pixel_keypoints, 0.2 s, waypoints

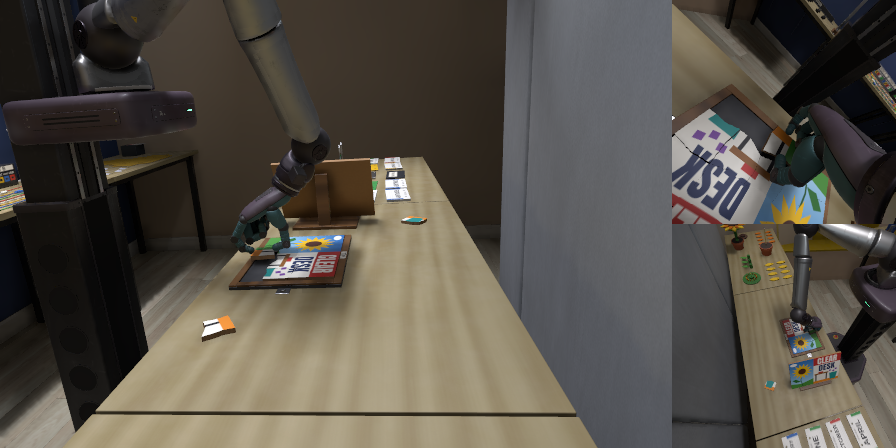R -145 60 920, 7 96 29, -100 8 -4, 22, tips 17 21 107, 17 71 108, 6 45 63, -10 43 56, -22 42 51. Base. Camera 319, -7 -96 -27

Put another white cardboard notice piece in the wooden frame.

R422461504436545505423547506t500508498i501492497m500499501r500500500l500500500 B500500501
